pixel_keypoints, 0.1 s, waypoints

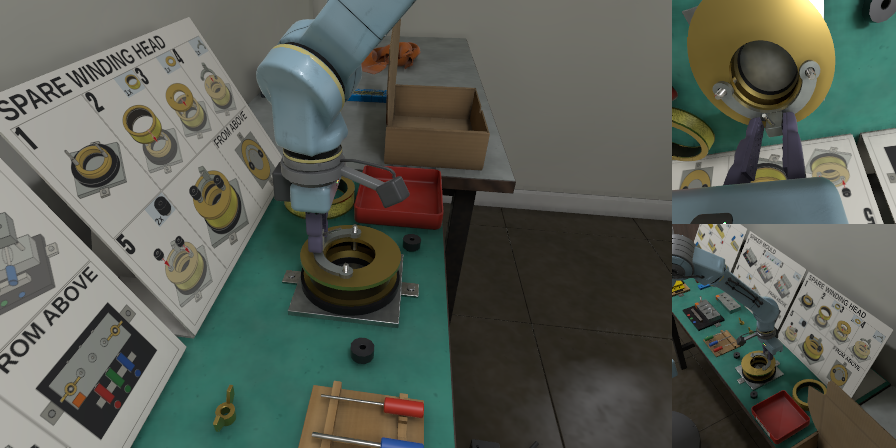R -24 19 538, 1 83 55, -17 54 -82, 23. Camera 1171, -1 -83 -56

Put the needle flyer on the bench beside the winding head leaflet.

R477386503482516486479531521
